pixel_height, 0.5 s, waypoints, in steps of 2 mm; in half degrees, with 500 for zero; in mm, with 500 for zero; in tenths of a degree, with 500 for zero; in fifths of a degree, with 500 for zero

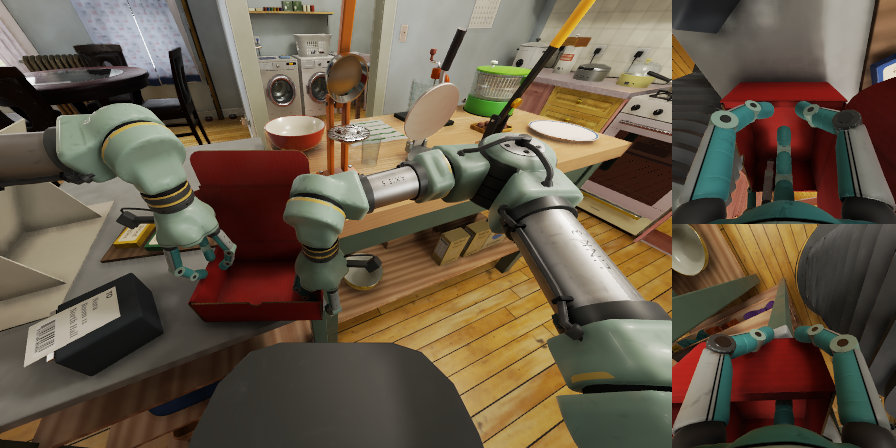R -24 424 241, 1 100 0, -53 0 -85, 28, tips 0 -22 146, 19 11 147, -19 11 147. L -244 353 273, 0 100 0, -51 0 86, 28, tips 0 23 147, 19 -11 147, -18 -11 147. Base. Head 0 42. Camera 1285, 0 67 74, 100 0 0

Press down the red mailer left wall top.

R323296431500497501499t500500499i500500500m501500500 L204255468505500495499t500498500i500500501m500500500 B500500500
